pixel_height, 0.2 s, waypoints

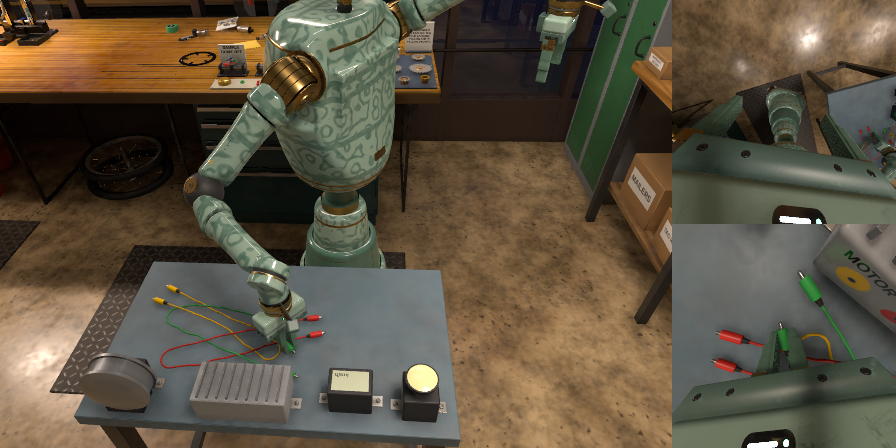R -143 920 654, 10 99 -11, -73 0 -68, 12. L 475 460 1073, 0 100 0, -56 0 -83, 110. Base. Camera 937, -2 65 76, 100 4 0

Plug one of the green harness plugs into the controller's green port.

R282339039500514500488 L548066477 B500500500
